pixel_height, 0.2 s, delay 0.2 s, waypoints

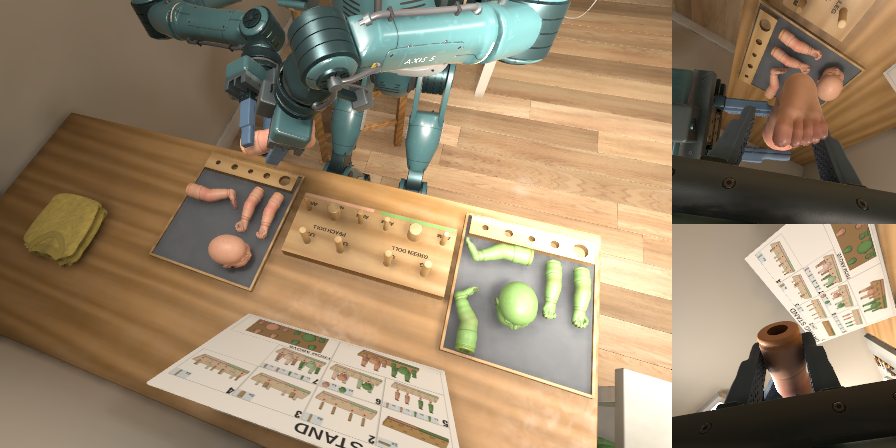R -161 433 361, -1 24 -97, 46 86 21, 35. L -128 419 356, -46 87 20, -11 17 -98, 56. Base. Camera 755, -8 90 44, 100 8 0

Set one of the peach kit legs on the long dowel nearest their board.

R258143322500500500465 L275138336500500501456
